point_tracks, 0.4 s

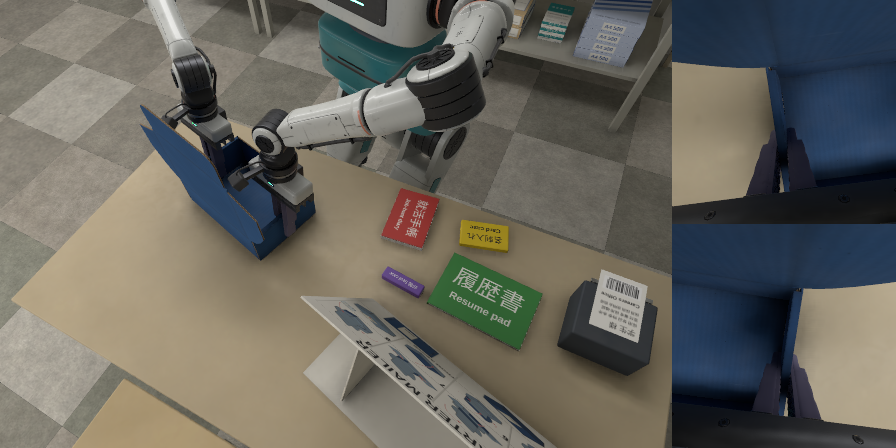R -277 -126 1059, -1 61 79, -72 -55 42, 9. L -105 6 956, -1 62 79, -73 -55 42, 10. Base. Camera 823, -6 -55 -83
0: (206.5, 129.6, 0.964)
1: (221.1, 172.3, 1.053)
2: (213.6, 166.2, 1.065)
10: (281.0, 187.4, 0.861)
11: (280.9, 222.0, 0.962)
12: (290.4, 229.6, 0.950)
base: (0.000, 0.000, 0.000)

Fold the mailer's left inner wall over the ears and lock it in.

0: (210.1, 147.3, 0.934)
1: (224.7, 188.8, 1.025)
2: (218.6, 184.9, 1.032)
10: (298.6, 200.3, 0.842)
11: (298.2, 236.0, 0.940)
12: (305.6, 240.7, 0.932)
